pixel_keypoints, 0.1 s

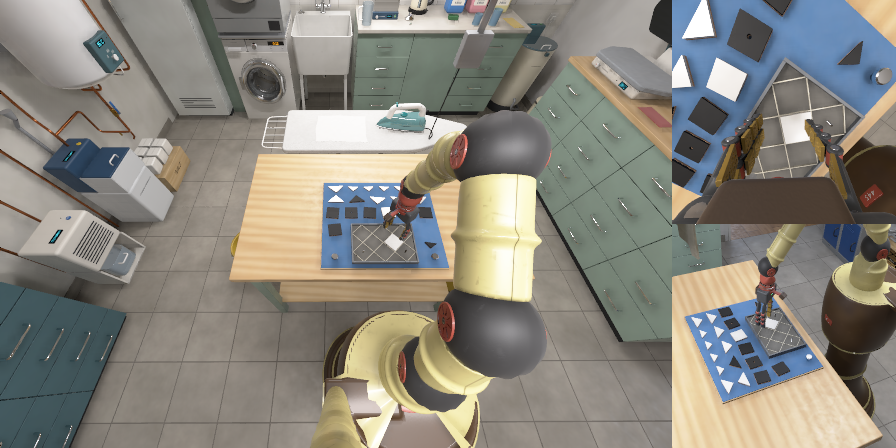R 245 24 971, 0 51 86, 60 69 -41, 67. Base. Camera 1806, 0 -52 -86

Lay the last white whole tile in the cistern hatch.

R563464534551476535562503525 B500500500
